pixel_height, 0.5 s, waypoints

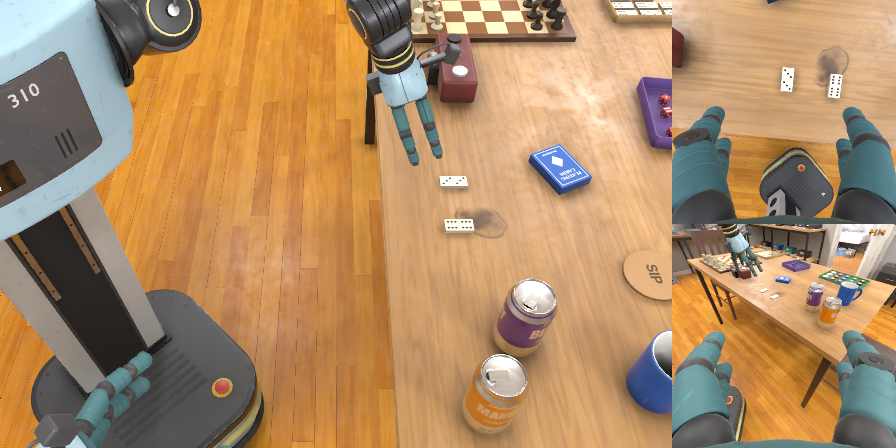R -157 560 207, 67 38 64, 70 -4 -71, 112, tips 19 -66 131, 19 66 131, -19 66 131, -19 -66 131. L 126 651 722, 33 94 3, 10 0 -100, 112, tips 19 66 131, 19 -66 131, -19 -66 131, -19 66 131. Camera 792, -1 78 62, 100 1 0

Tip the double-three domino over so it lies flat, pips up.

done
